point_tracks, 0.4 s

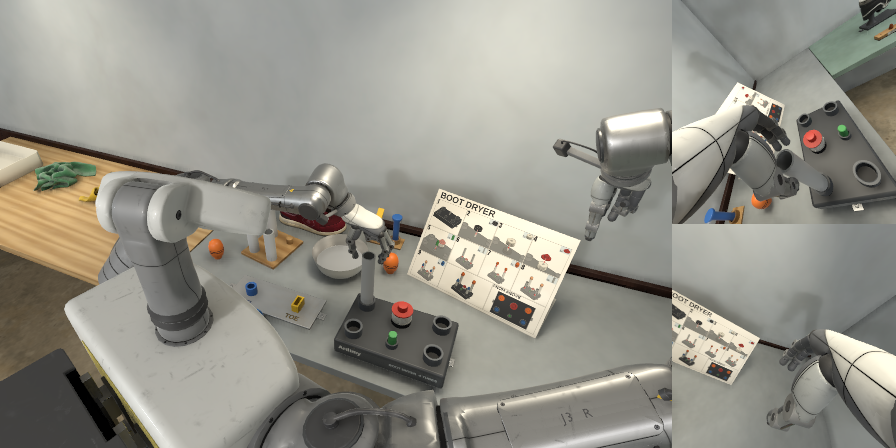R 483 -4 784, 2 80 60, 74 -41 53, 69, tips 12 8 134, 26 93 135, 7 94 135, -11 43 71. L 84 83 1116, 3 80 60, -99 -7 14, 50, tips 13 -18 134, 26 -84 136, 7 -84 135, -11 -43 70. Base. Camera 993, -1 -80 -60
0: (623.2, 162.9, 0.712)
1: (587.1, 230.8, 0.761)
2: (607.6, 210.9, 0.808)
3: (0.012, 0.008, 0.134)
4: (0.026, 0.093, 0.135)
5: (0.007, 0.094, 0.135)
6: (-0.011, 0.043, 0.071)
10: (367.9, 217.8, 1.044)
11: (353.7, 253.8, 1.121)
12: (380.6, 255.9, 1.111)
13: (0.013, -0.018, 0.134)
14: (0.026, -0.084, 0.136)
15: (0.007, -0.084, 0.135)
16: (-0.011, -0.043, 0.070)
base: (0.000, 0.000, 0.000)

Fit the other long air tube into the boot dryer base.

0: (623.3, 163.0, 0.712)
1: (587.3, 231.0, 0.761)
2: (607.8, 211.0, 0.808)
4: (0.026, 0.094, 0.135)
5: (0.007, 0.093, 0.135)
10: (362.0, 201.8, 1.037)
11: (348.1, 239.3, 1.113)
12: (375.2, 241.0, 1.104)
14: (0.026, -0.085, 0.136)
16: (-0.011, -0.043, 0.071)
